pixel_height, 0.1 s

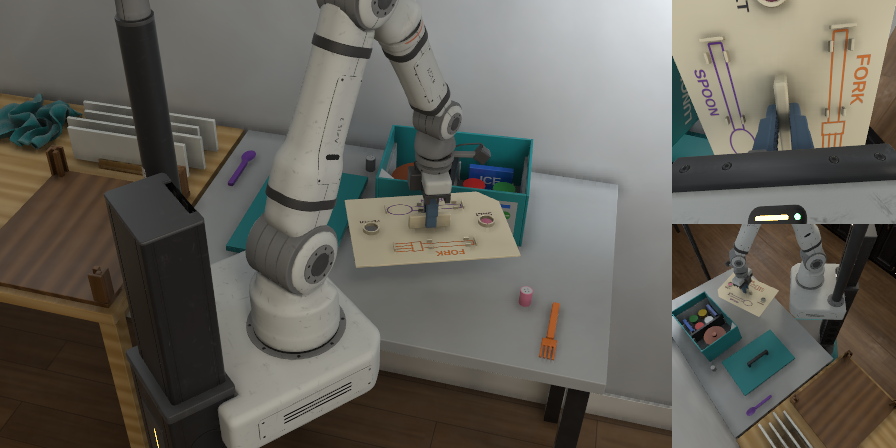R 166 1002 1294, 0 100 0, 9 0 -100, 11. Base. Camera 1177, -1 62 79, 100 1 0

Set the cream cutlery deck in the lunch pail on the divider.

R432200200500466500489 B500500500
